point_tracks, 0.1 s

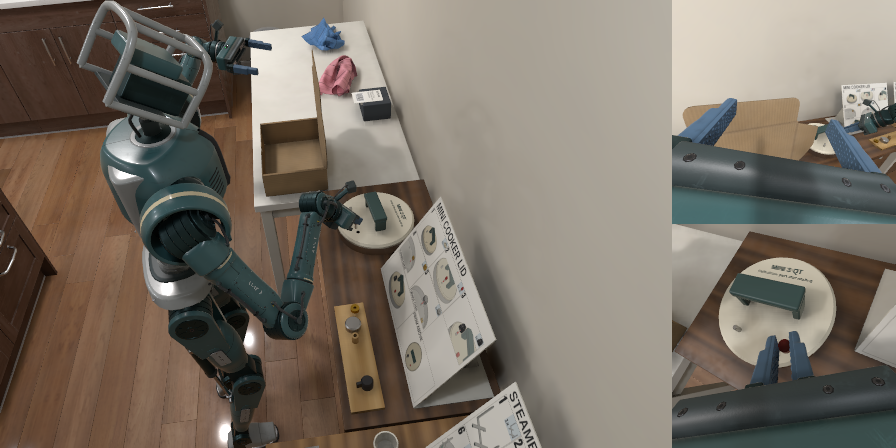R 55 -16 1504, 53 17 83, 68 51 -53, 14. L -227 -500 1600, 96 21 -17, -27 79 -56, 110. Base. Camera 1196, -5 -69 -72
0: (331.7, 209.6, 1.404)
1: (350.1, 214.5, 1.513)
2: (358.5, 220.6, 1.495)
10: (223.2, 51.6, 1.621)
11: (252.4, 71.3, 1.564)
12: (267.3, 44.9, 1.637)
base: (0.000, 0.000, 0.000)

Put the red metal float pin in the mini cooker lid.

0: (332.3, 211.2, 1.423)
1: (351.9, 216.9, 1.528)
2: (356.9, 220.5, 1.518)
10: (223.2, 51.7, 1.620)
11: (252.4, 71.3, 1.564)
12: (267.3, 44.9, 1.636)
